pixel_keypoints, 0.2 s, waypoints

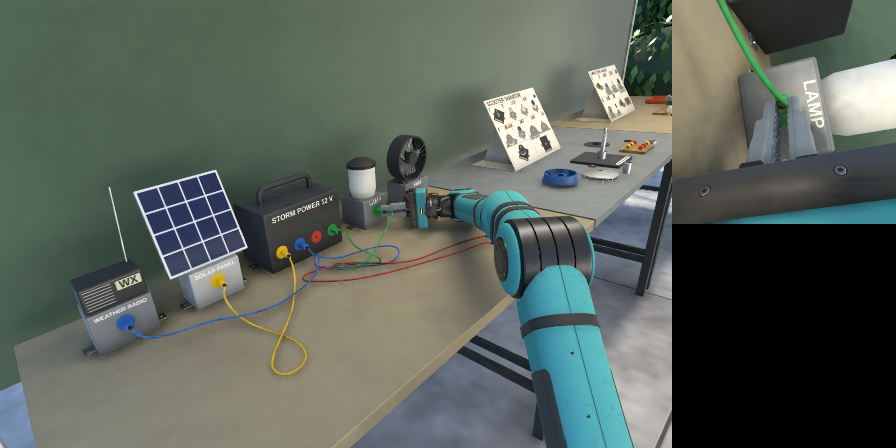R 145 -39 1204, -97 7 23, -15 -93 -35, 9. Camera 500, -9 -92 -39

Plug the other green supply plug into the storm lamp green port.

R586474505545484504544474507
